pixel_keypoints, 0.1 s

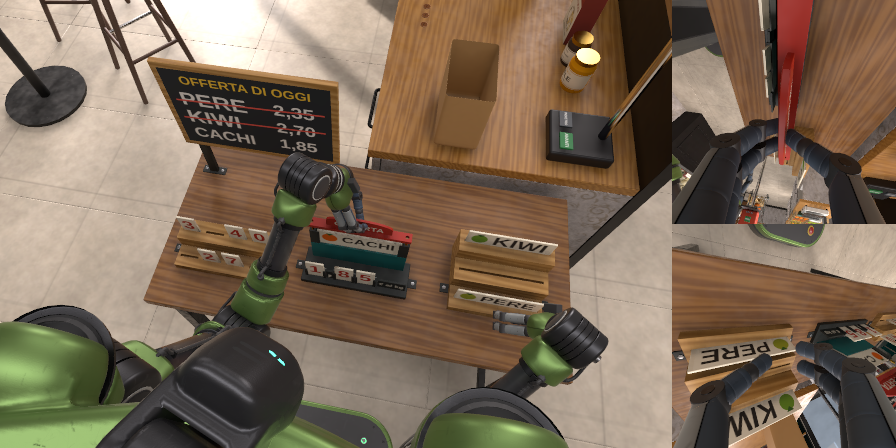R 364 204 997, -39 6 92, -92 -9 -39, 26, tips 0 -22 145, 12 21 146, -12 21 146. L 50 -4 1029, 39 59 70, 24 -80 54, 0, tips 0 8 144, 12 -9 146, -12 -8 147. Base. Camera 1991, -2 -46 -89

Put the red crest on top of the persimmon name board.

R715654500679642501660641498t500499500i500499500m500500500 L501442502523489504521503500t500470481i500526484m500528484 B500500500
